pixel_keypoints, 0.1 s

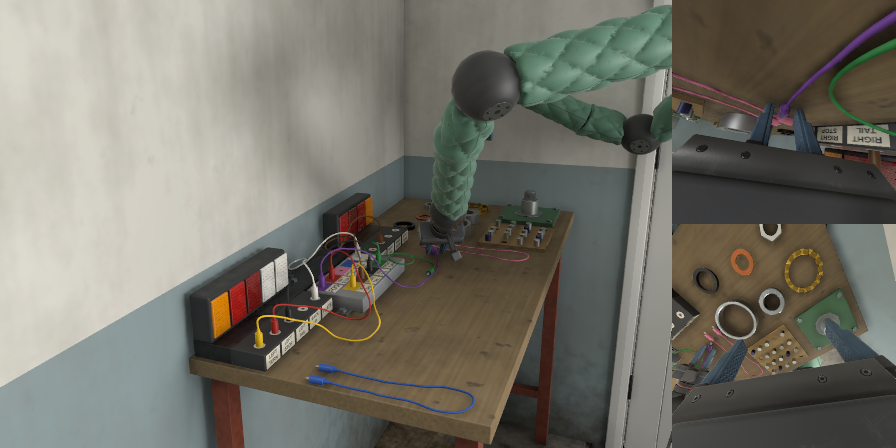R 429 -257 1961, 3 95 30, 74 -22 63, 110. L 268 67 1740, -1 46 89, -100 4 -3, 28. Camera 604, -3 -95 -30

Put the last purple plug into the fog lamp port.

R640313500 L605505501594536501602535500
